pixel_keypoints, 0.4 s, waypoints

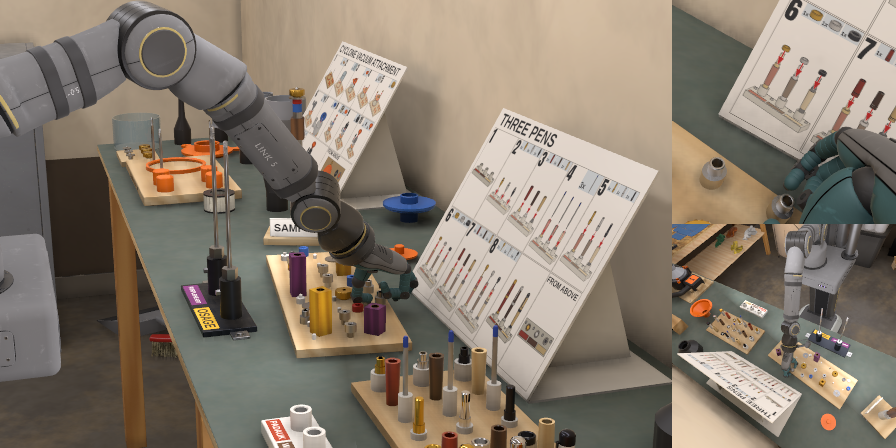R 65 111 1580, -5 82 57, 98 -6 18, 16, tips 14 19 90, 14 59 91, 5 37 62. Base. Camera 1339, -1 -96 -28

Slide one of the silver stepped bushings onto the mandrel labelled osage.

R552513500535617501554614500t501505500i500493500m500500500 B500500500
